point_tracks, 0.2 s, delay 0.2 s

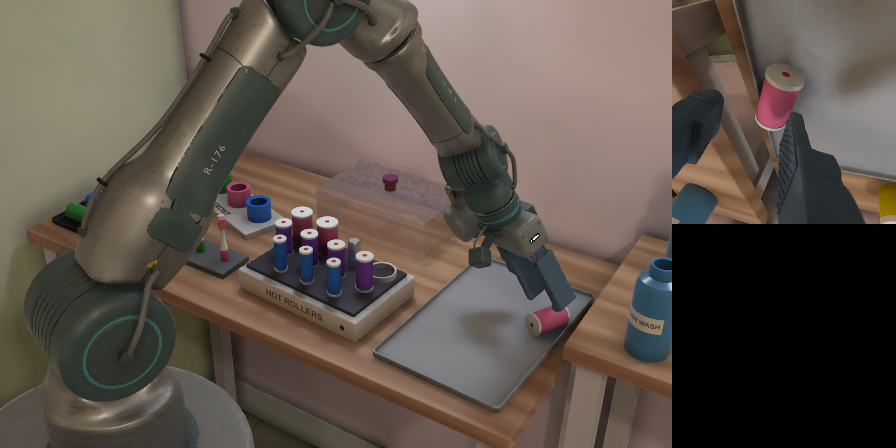R 298 96 1235, 46 74 48, -47 -26 85, 48. Base. Camera 780, -2 -86 -51
0: (506.4, 227.9, 1.177)
1: (551.5, 295.4, 1.206)
2: (520.8, 280.6, 1.263)
base: (0.000, 0.000, 0.000)

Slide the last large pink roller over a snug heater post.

0: (507.1, 231.6, 1.178)
1: (552.0, 298.8, 1.208)
2: (521.5, 283.4, 1.265)
